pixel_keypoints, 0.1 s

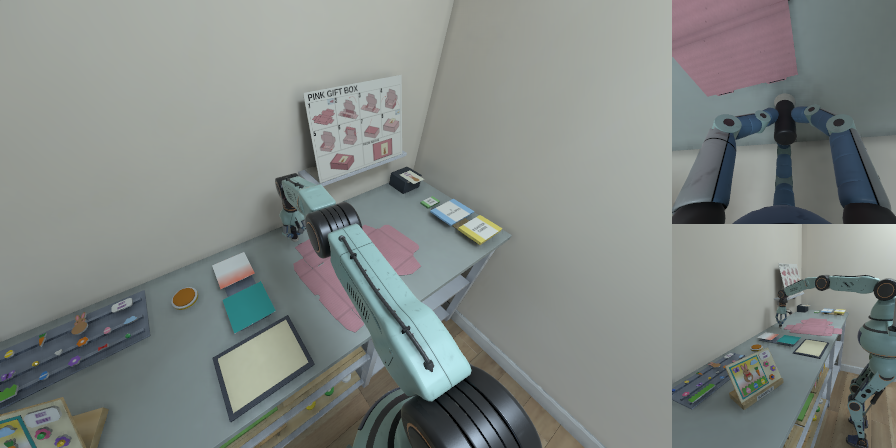R -170 31 1019, -6 62 78, -100 -10 0, 19, tips 0 -16 146, 16 9 146, -16 9 146. Base. Camera 769, 0 -73 -68

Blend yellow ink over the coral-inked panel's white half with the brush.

R455480498460510498455508498t500520489i475486483m524486484 B500500500
